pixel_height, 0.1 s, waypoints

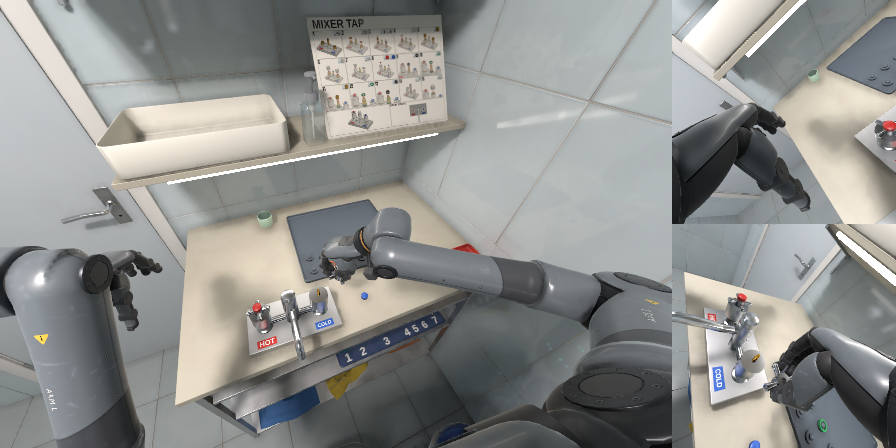R 2 523 378, -3 100 1, -90 -3 44, 25, tips 16 24 124, 25 64 125, 6 67 124, -13 42 57. L -368 410 249, 0 100 0, 26 0 -96, 96, tips 17 13 122, 29 -106 123, 6 -107 125, -18 -107 121. Base. Camera 682, 0 68 73, 100 0 0

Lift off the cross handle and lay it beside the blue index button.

R347268159501500500485t502524493i499489497m500490496r500501499 L141293272500500500500 B501500500
